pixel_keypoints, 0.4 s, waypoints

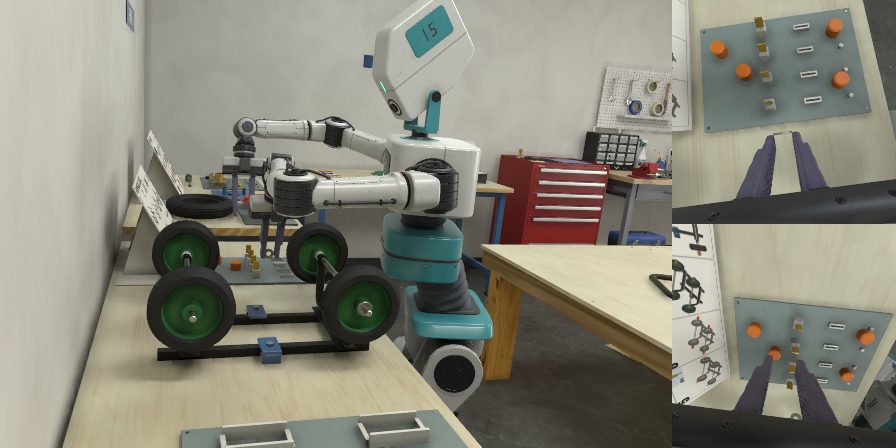R -282 -34 1780, -1 100 -8, 97 3 23, 34. L -179 78 1588, -16 86 49, 96 1 29, 26. Base. Camera 533, 8 -97 -22

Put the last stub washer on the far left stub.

R407423500398481500415482500 L429479400428544399420544403 B500500500
